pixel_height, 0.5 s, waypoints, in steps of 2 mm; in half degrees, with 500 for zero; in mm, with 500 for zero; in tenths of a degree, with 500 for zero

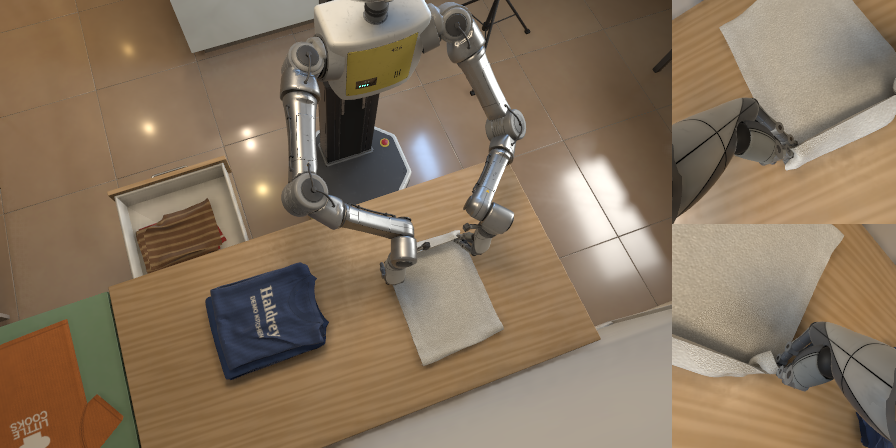R 186 1612 423, -19 81 55, 7 57 -82, 0, tips 20 56 131, 28 61 137, 6 49 131, -11 51 132. L 431 1610 512, -36 80 49, -27 -59 76, 0, tips 18 -48 135, 31 -55 136, 6 -56 136, -11 -51 132. Base. Camera 2459, 0 94 33, 100 0 0

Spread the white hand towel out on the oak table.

R390268417519500507500t501514493i493481492r500500500 L460242418519500506500t503473488i491516494m500509495r500499499 B500500500
